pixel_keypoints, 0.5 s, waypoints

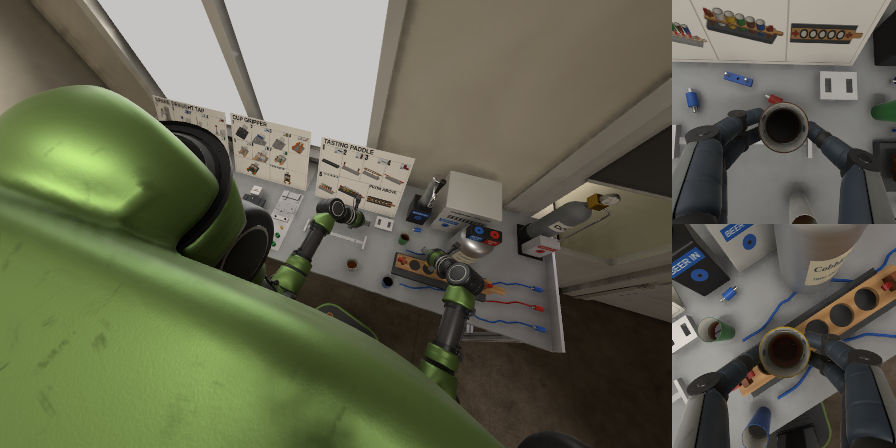R 379 137 858, 31 13 94, 69 65 -32, 40, tips 0 -29 146, 12 28 147, -12 28 147. L 85 -19 960, 17 2 98, 92 35 -17, 40, tips 0 29 145, 12 -29 146, -12 -28 146. Base. Camera 990, 0 -45 -89

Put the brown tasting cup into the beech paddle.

R600551503592544500601556505t500509498i500493499m500494498 L515488505523493505513488503t500491498i500506499m500507498 B498491491
